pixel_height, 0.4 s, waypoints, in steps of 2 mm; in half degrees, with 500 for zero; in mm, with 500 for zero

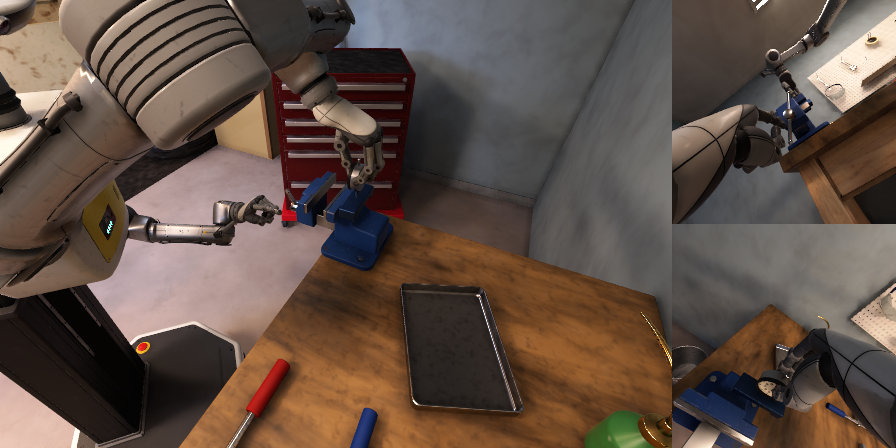R 45 346 551, 4 100 2, 90 -3 -43, 10, tips 16 36 134, 24 63 136, 7 63 136, -11 56 131. L -161 645 739, 86 26 -44, -23 97 12, 0, tips 27 -85 102, 31 -119 131, 6 -44 70, -11 -41 63. Camera 1451, 0 65 76, 100 -1 0

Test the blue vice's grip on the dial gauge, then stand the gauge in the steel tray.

R417218547500497499490t500524491i498485494m499490496r500500500 L278224403t500500500i500500500m500500499r500500500
